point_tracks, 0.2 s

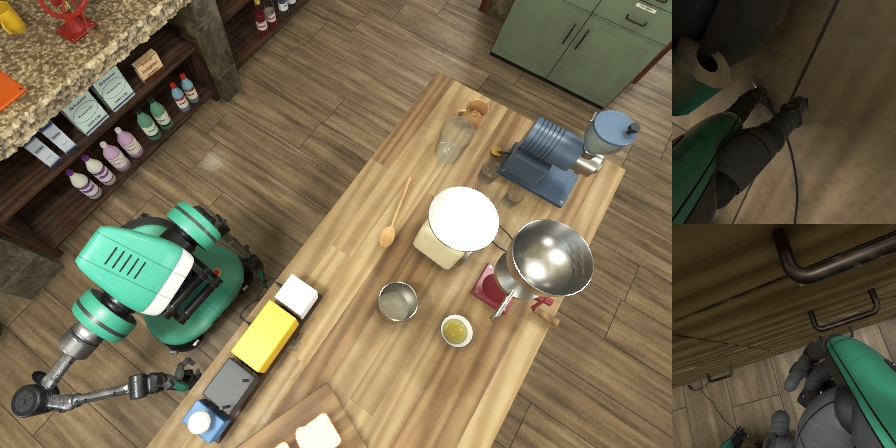R -498 503 1407, 34 -45 82, 34 87 34, 10, tips 17 29 106, 17 65 108, 7 44 74, -10 40 66, -21 39 59. L -344 249 2172, 75 2 66, 47 -72 -52, 49, tips 69 -88 87, 34 -146 93, 6 -157 98, -23 -148 94, -49 -124 82. Base. Camera 2203, 1 -37 -93
0: (173.0, 390.8, 1.308)
1: (193.7, 360.5, 1.401)
2: (197.7, 366.9, 1.412)
3: (0.017, 0.029, 0.106)
4: (0.017, 0.065, 0.108)
5: (0.007, 0.044, 0.074)
6: (-0.010, 0.040, 0.066)
7: (-0.021, 0.039, 0.059)
10: (253.4, 269.3, 2.093)
11: (275.1, 263.9, 2.155)
12: (270.3, 272.0, 2.190)
13: (0.069, -0.088, 0.087)
14: (0.034, -0.146, 0.093)
15: (0.006, -0.157, 0.098)
16: (-0.023, -0.148, 0.094)
17: (-0.049, -0.124, 0.082)
base: (0.000, 0.000, 0.000)

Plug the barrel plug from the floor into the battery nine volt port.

0: (173.0, 390.8, 1.308)
1: (193.8, 360.6, 1.402)
2: (197.7, 366.9, 1.412)
10: (253.9, 269.7, 2.098)
11: (275.4, 264.0, 2.161)
12: (270.5, 272.2, 2.196)
13: (0.069, -0.087, 0.087)
